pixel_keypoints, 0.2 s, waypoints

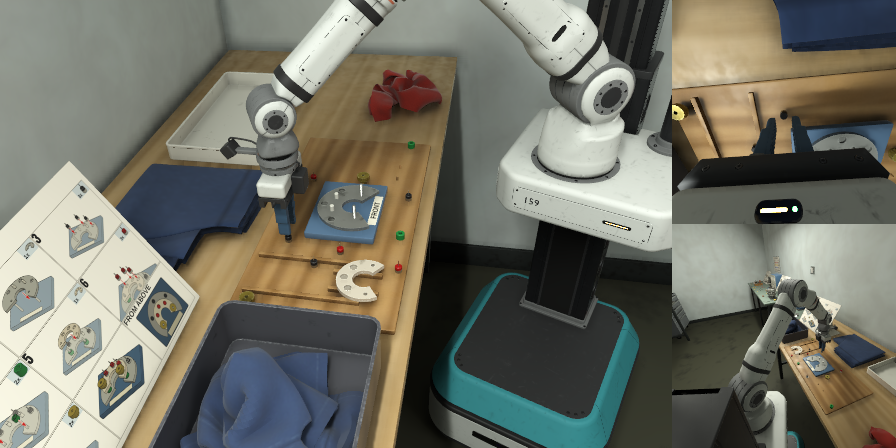R -88 -2 1094, 6 78 62, 22 -62 76, 22. Base. Camera 721, -6 -78 -62

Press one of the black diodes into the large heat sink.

R443420506448513506455492506 B500500500
